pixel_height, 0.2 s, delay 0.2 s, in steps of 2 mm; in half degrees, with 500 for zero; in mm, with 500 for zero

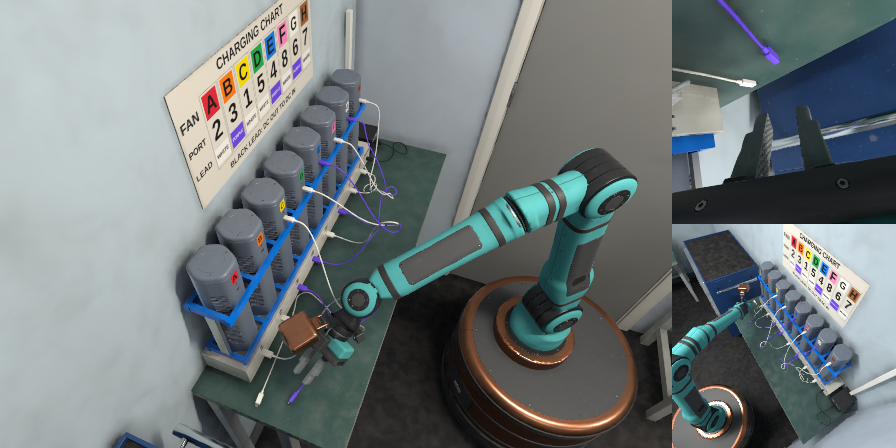R -75 961 384, -59 60 -54, 65 -4 -76, 24. Camera 1833, 0 75 66, 100 0 0

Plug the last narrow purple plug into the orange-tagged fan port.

R300382412500497500500
